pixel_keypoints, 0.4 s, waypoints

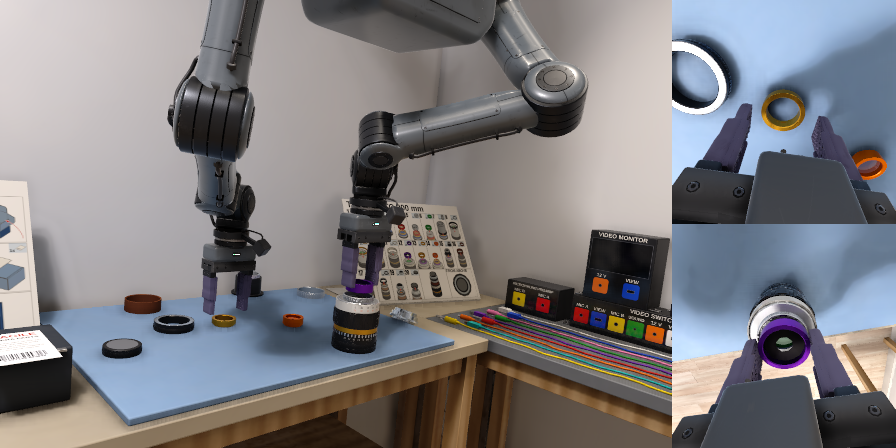R 46 103 989, -9 99 10, 74 0 67, 51. L -220 162 1052, -9 99 9, 74 1 67, 64. Base. Camera 334, 9 -99 -10

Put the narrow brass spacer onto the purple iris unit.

R530487499513584503534581495 L394536501407621501370627501 B500500500
